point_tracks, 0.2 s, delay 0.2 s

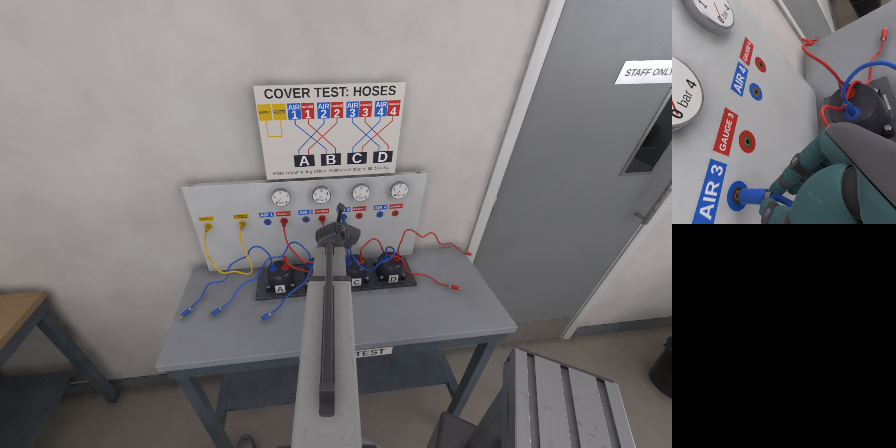R 26 9 1089, -30 -25 92, 87 33 37, 11, tips 22 41 121, 21 58 122, 4 74 123, -12 74 119, -27 75 107. Base. Head -64 35. Camera 1696, 0 -82 -58
0: (354.0, 234.7, 0.978)
1: (338.6, 224.0, 1.083)
2: (345.9, 226.8, 1.095)
3: (0.022, 0.041, 0.121)
4: (0.021, 0.058, 0.122)
5: (0.004, 0.074, 0.123)
6: (-0.012, 0.074, 0.119)
7: (-0.027, 0.075, 0.107)
base: (0.000, 0.000, 0.000)
head: (-1.123, 0.615)

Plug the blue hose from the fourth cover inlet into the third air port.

0: (354.3, 232.9, 0.981)
1: (340.1, 222.8, 1.088)
2: (344.8, 224.6, 1.095)
3: (0.022, 0.050, 0.118)
4: (0.020, 0.044, 0.117)
5: (0.004, 0.074, 0.122)
7: (-0.027, 0.076, 0.108)
